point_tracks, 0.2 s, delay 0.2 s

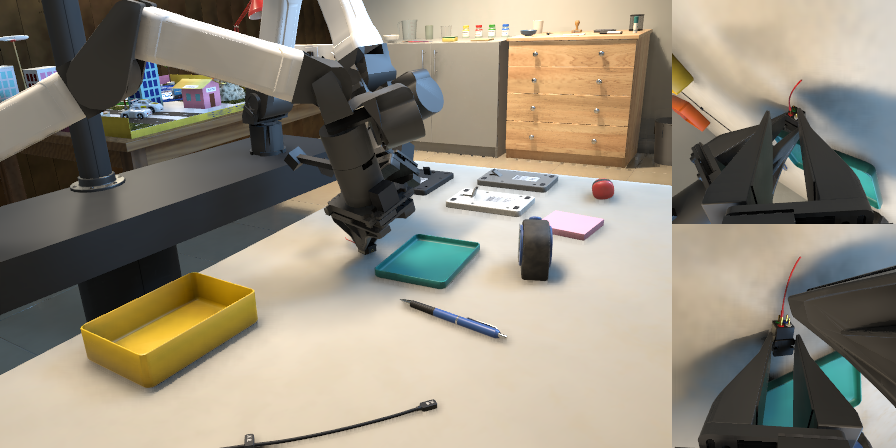R 41 23 870, 32 79 51, 73 -56 40, 18. L 26 -1 905, -13 91 -40, 69 38 62, 21. Camera 345, -6 -94 -34
0: (337.0, 168.4, 0.809)
1: (354.4, 246.4, 0.863)
2: (373.2, 231.4, 0.878)
10: (361.4, 153.0, 0.953)
11: (361.6, 227.4, 0.918)
12: (343.0, 216.9, 0.892)

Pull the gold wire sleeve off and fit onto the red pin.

0: (336.7, 169.2, 0.809)
1: (349.2, 250.8, 0.859)
2: (377.0, 228.8, 0.882)
10: (368.2, 118.6, 0.965)
11: (370.6, 191.7, 0.931)
12: (348.4, 177.7, 0.900)
